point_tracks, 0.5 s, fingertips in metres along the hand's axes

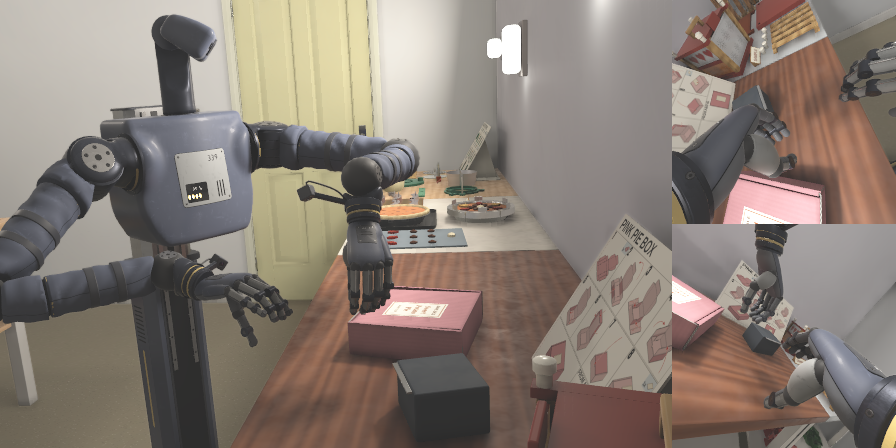R -119 174 1084, 60 78 -17, 62 -59 -53, 83, tips 15 -2 125, 21 97 126, 4 96 126, -12 93 123, -28 94 107. L 33 134 1096, -7 94 33, -14 -33 93, 30, tips 15 -25 124, 21 -70 125, 4 -70 125, -12 -68 122, -28 -71 109. Base. Camera 1298, -7 -98 -21
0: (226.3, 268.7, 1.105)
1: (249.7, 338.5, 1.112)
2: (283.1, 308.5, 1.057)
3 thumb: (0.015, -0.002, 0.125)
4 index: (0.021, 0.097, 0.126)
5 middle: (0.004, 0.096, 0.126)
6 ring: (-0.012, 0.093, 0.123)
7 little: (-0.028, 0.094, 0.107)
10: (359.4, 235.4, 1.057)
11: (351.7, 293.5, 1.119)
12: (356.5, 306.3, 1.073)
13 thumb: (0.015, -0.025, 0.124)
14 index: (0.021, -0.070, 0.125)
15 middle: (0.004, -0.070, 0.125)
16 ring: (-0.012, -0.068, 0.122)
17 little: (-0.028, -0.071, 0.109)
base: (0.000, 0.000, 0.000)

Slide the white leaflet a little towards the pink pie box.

0: (224.7, 262.8, 1.099)
1: (246.4, 334.8, 1.110)
2: (283.9, 300.6, 1.049)
3 thumb: (0.015, -0.012, 0.123)
4 index: (0.021, 0.106, 0.124)
5 middle: (0.004, 0.106, 0.125)
6 ring: (-0.012, 0.107, 0.122)
7 little: (-0.028, 0.104, 0.103)
10: (414.9, 222.9, 1.082)
11: (391.3, 284.8, 1.117)
12: (401.8, 292.1, 1.084)
13 thumb: (0.015, -0.035, 0.122)
14 index: (0.021, -0.064, 0.125)
15 middle: (0.004, -0.065, 0.124)
16 ring: (-0.012, -0.066, 0.122)
17 little: (-0.028, -0.069, 0.109)
